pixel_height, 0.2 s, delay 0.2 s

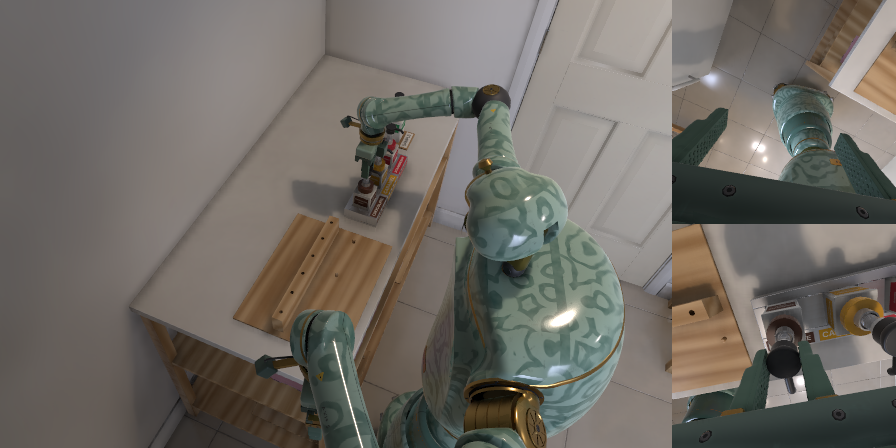R 123 1113 1110, -1 100 0, 40 1 92, 30. L 2 883 348, 0 100 0, 15 0 99, 110. Base. Camera 1292, 2 77 63, 100 -3 0

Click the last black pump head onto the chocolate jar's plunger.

R366168181500500500535 L321397408 B500500500
